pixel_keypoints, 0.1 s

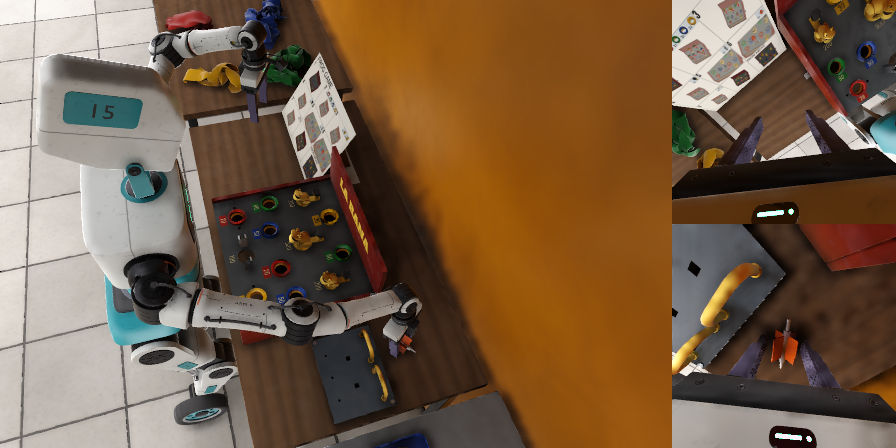R 193 352 1447, 8 64 77, 60 -65 47, 62. L -238 -357 1513, -6 55 83, -22 80 -55, 80. Base. Camera 1400, 6 -56 -83

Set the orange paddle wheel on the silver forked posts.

R565647500559685506568667494 B500500500
